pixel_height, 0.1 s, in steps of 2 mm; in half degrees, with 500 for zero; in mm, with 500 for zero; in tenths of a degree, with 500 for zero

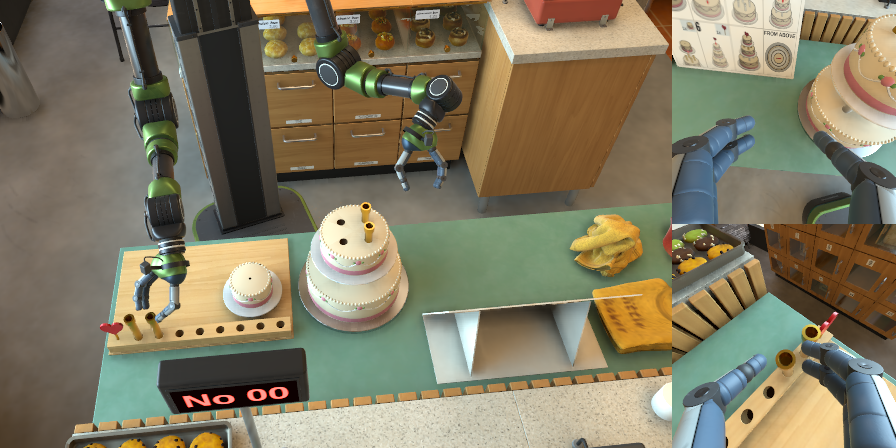R -442 1224 739, -43 70 -57, -80 0 60, 38, tips 0 -28 145, 12 27 146, -12 27 147. L 213 1152 1069, 7 74 -66, -99 0 -11, 64, tips 0 41 146, 12 -40 147, -12 -40 147. Base. Camera 2169, -1 78 63, 100 1 0

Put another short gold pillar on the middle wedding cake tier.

R152314462t500500500i500500500m500499500 L421183509500500500499t500500500i500500500m500500500 B500500500
